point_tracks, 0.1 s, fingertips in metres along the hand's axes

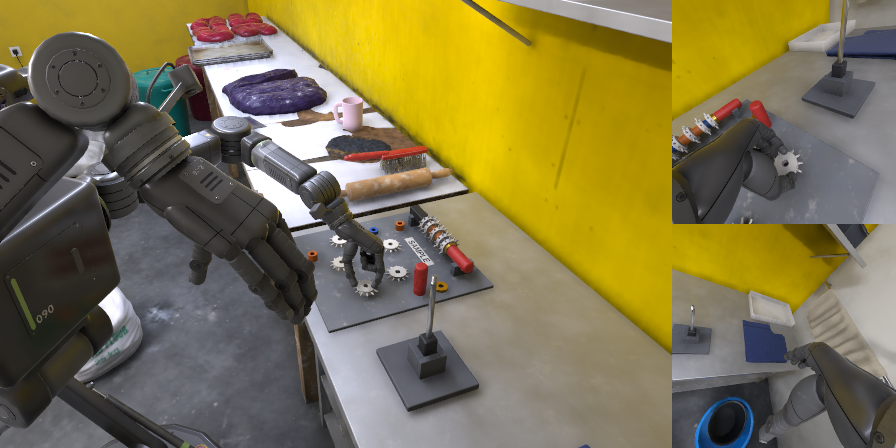R -84 59 472, 4 83 56, 95 14 -27, 96, tips 15 -12 123, 21 106 124, 4 106 125, -13 107 122, -28 104 102. L 62 127 1052, -1 98 20, -98 -5 18, 16, tips 14 -25 124, 15 -69 125, 6 -44 69, -10 -40 61, -21 -39 55. Base. Camera 731, -4 -83 -55
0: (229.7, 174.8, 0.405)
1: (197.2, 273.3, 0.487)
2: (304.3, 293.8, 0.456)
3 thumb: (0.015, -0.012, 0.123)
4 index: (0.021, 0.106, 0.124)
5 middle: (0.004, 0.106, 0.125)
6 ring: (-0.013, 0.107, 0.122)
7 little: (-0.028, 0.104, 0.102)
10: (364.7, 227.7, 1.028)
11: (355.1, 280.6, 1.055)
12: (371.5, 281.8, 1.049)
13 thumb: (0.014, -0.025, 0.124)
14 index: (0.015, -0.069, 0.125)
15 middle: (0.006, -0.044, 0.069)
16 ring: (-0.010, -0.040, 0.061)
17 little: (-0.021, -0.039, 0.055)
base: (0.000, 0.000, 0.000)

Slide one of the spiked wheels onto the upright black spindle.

0: (229.1, 174.6, 0.405)
1: (196.8, 273.1, 0.487)
2: (303.9, 293.6, 0.456)
10: (367.9, 215.9, 0.998)
11: (361.4, 270.9, 1.024)
12: (371.5, 271.6, 1.020)
13 thumb: (0.016, -0.033, 0.122)
14 index: (0.016, -0.062, 0.123)
15 middle: (0.006, -0.044, 0.066)
16 ring: (-0.010, -0.040, 0.059)
17 little: (-0.021, -0.039, 0.054)
